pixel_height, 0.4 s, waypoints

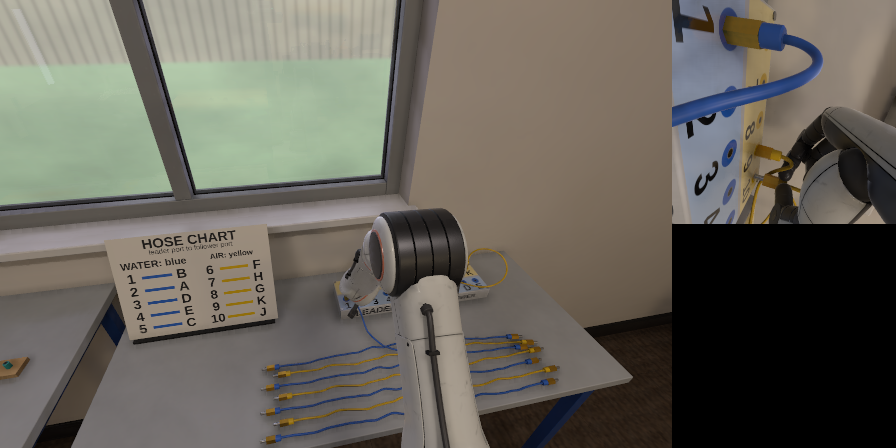R 197 694 769, 79 48 38, -42 -3 91, 0, tips 22 52 155, 26 78 159, 9 64 88, -14 61 79, -31 60 72. Base. Camera 774, 0 56 83, 100 0 0

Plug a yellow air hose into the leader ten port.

R394268076500500500500t504517492i503483489m500500500r500501500l501501500 B500500500
